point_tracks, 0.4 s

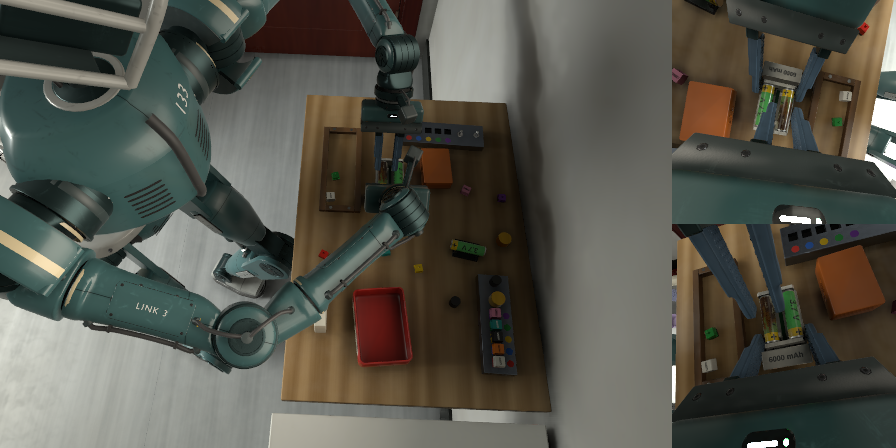R 109 -68 950, 1 -24 97, 100 4 0, 57. L 99 -119 940, -3 83 56, -100 -4 1, 22. Base. Camera 841, 2 -44 -90
0: (396.8, 200.4, 0.834)
1: (370.4, 187.7, 0.950)
2: (409.3, 189.4, 0.950)
10: (391.4, 103.2, 0.873)
11: (374.6, 161.9, 0.940)
12: (396.2, 162.9, 0.940)
base: (0.000, 0.000, 0.000)

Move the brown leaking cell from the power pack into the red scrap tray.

0: (396.4, 201.4, 0.837)
1: (372.6, 188.6, 0.953)
2: (406.6, 190.2, 0.953)
10: (387.9, 112.0, 0.897)
11: (371.5, 168.7, 0.964)
12: (392.5, 169.7, 0.964)
